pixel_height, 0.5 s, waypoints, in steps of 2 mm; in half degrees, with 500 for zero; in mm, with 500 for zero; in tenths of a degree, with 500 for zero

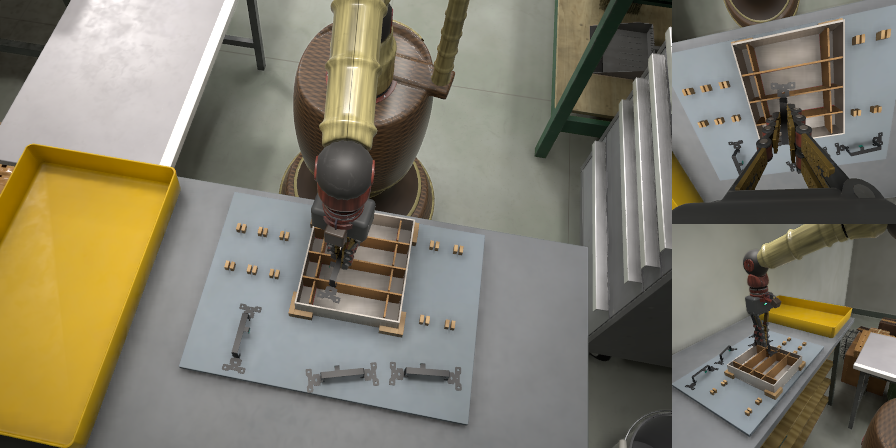R 14 977 457, 0 100 1, 95 1 -32, 10. Base. Camera 1935, 0 88 47, 100 0 0

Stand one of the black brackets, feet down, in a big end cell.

R357227479501590500490 B500500500
